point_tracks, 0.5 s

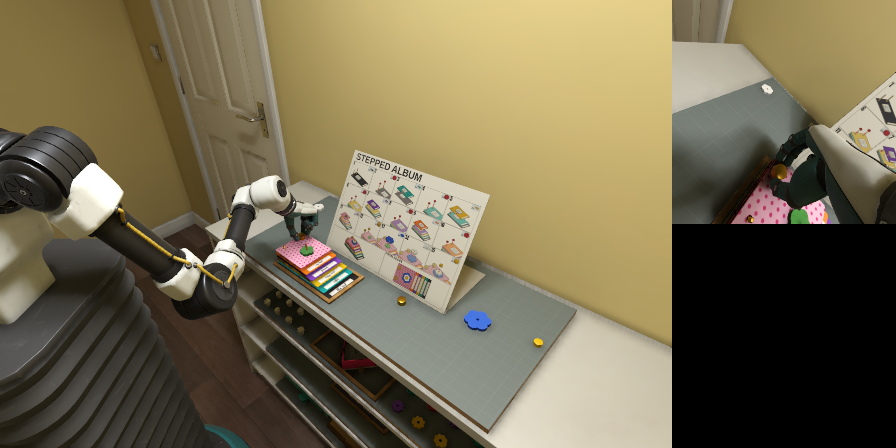R -102 28 1186, 8 83 55, 56 -49 67, 24, tips 15 28 124, 24 67 125, 6 67 125, -10 40 66, -21 39 59. Base. Camera 1558, -8 -83 -56
0: (294.5, 197.1, 1.120)
1: (295.3, 236.6, 1.171)
2: (304.5, 228.9, 1.201)
3: (0.015, 0.028, 0.124)
4: (0.024, 0.067, 0.125)
5: (0.006, 0.067, 0.125)
6: (-0.010, 0.040, 0.066)
7: (-0.021, 0.039, 0.059)
base: (0.000, 0.000, 0.000)

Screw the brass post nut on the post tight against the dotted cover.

0: (294.7, 196.8, 1.118)
1: (301.6, 236.9, 1.165)
2: (298.7, 228.1, 1.204)
3: (0.015, 0.025, 0.124)
4: (0.024, 0.068, 0.126)
5: (0.006, 0.068, 0.125)
6: (-0.010, 0.040, 0.067)
